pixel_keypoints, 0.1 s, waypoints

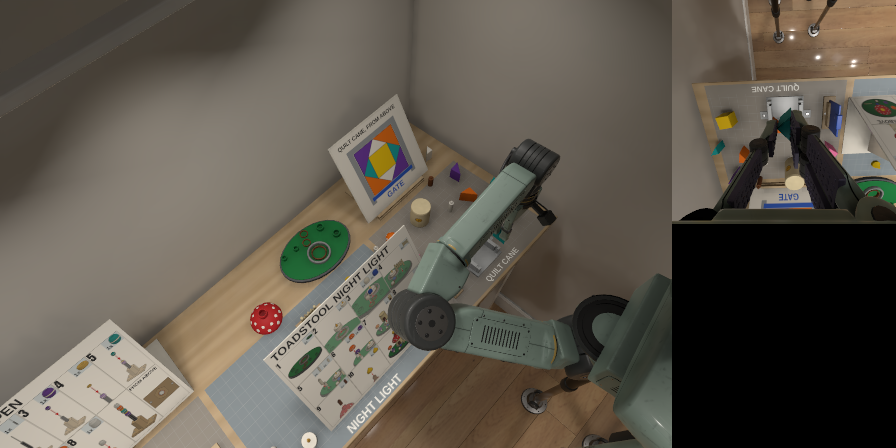R 398 8 1016, 12 50 86, -75 61 -26, 16. Base. Camera 1119, -11 -50 -86

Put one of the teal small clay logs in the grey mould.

R666462566660497557653507560 B500499500
